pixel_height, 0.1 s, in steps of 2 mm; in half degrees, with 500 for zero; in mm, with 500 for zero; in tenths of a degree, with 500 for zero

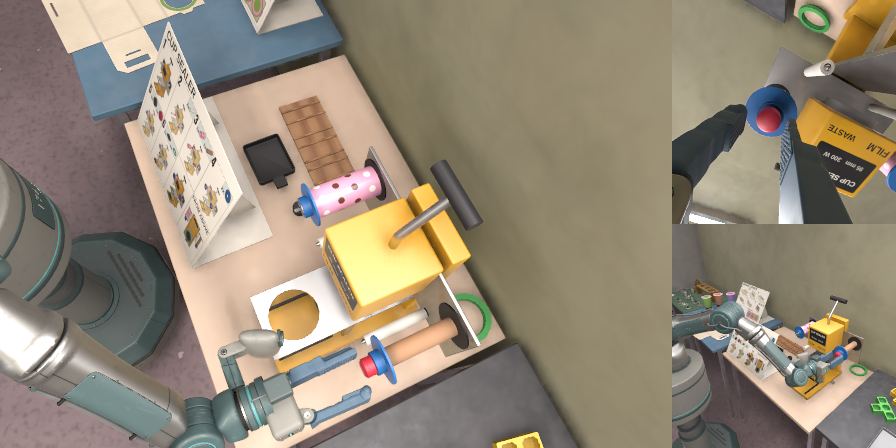R 73 730 63, 91 2 42, -42 17 89, 46. Base. Camera 1763, 6 93 37, 100 -7 0

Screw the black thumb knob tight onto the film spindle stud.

R330341527495497513500 B500500500
